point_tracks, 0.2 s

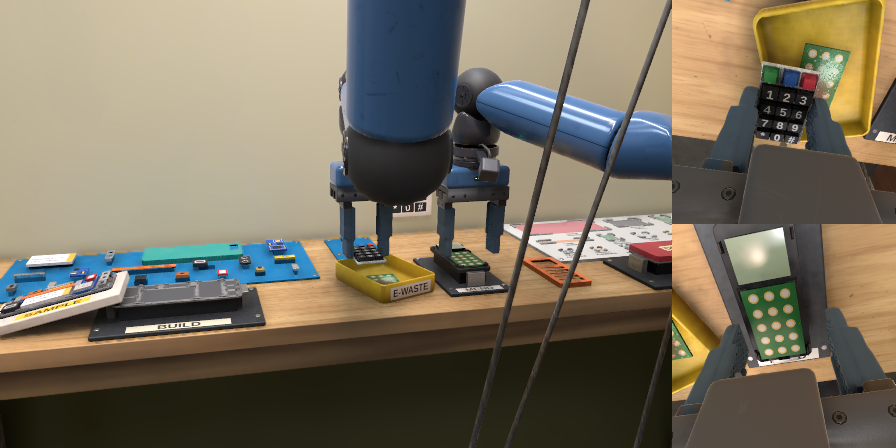R 201 32 979, 0 96 26, 98 -6 20, 65. L 43 33 935, 1 97 25, 98 -6 20, 41. Base. Camera 340, -1 -97 -26
0: (472.5, 165.6, 0.947)
1: (441.7, 246.1, 0.970)
2: (494.5, 242.4, 0.987)
10: (365.3, 163.5, 0.905)
11: (385.1, 244.6, 0.941)
12: (344.1, 247.4, 0.929)
base: (0.000, 0.000, 0.000)

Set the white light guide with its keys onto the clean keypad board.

0: (498.1, 161.4, 0.952)
1: (466.7, 241.6, 0.975)
2: (518.8, 238.1, 0.993)
10: (393.8, 161.5, 0.915)
11: (411.0, 241.9, 0.951)
12: (373.3, 244.4, 0.940)
